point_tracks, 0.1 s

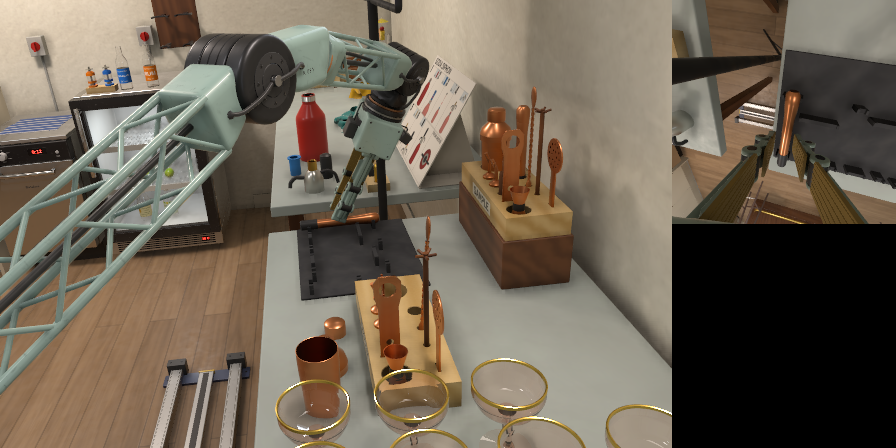R 11 -39 1371, -36 81 46, 10 53 -84, 35. Camera 613, -8 -90 -43
0: (359.6, 160.7, 1.315)
1: (338.6, 199.8, 1.394)
2: (341.1, 211.9, 1.348)

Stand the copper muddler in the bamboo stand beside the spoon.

0: (359.8, 168.2, 1.322)
1: (339.0, 206.7, 1.401)
2: (341.4, 219.0, 1.355)
